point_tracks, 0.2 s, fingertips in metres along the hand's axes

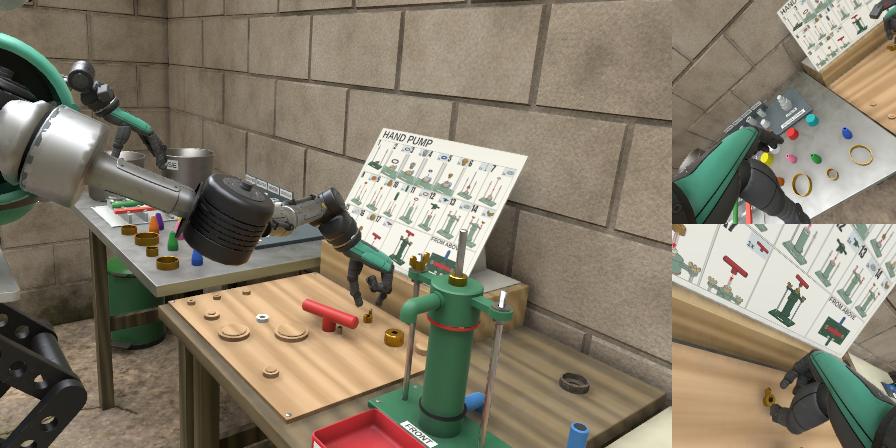R 66 150 1136, -4 96 26, 97 -2 24, 13, tips 15 27 125, 15 67 126, 6 43 74, -10 40 66, -22 39 59. L -455 -133 1308, -6 96 27, -81 11 -58, 96, tips 15 12 123, 21 -106 124, 4 -106 125, -12 -107 122, -28 -104 102. Camera 501, 6 -96 -27
0: (372.0, 240.9, 1.105)
1: (360.3, 299.0, 1.132)
2: (376.4, 298.0, 1.140)
3 thumb: (0.015, 0.027, 0.125)
4 index: (0.015, 0.067, 0.126)
5 middle: (0.006, 0.043, 0.074)
6 ring: (-0.010, 0.040, 0.066)
7 little: (-0.022, 0.039, 0.059)
10: (134.4, 111.8, 1.275)
11: (110.0, 166.3, 1.274)
12: (161.1, 163.5, 1.342)
13 thumb: (0.015, 0.012, 0.123)
14 index: (0.021, -0.106, 0.124)
15 middle: (0.004, -0.106, 0.125)
16 ring: (-0.012, -0.107, 0.122)
17 little: (-0.028, -0.104, 0.102)

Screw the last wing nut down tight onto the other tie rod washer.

0: (371.3, 249.1, 1.108)
1: (360.2, 306.8, 1.136)
2: (376.0, 305.7, 1.144)
3 thumb: (0.016, 0.027, 0.125)
4 index: (0.014, 0.067, 0.126)
5 middle: (0.006, 0.043, 0.075)
10: (134.5, 111.8, 1.275)
11: (110.1, 166.3, 1.274)
12: (161.2, 163.5, 1.342)
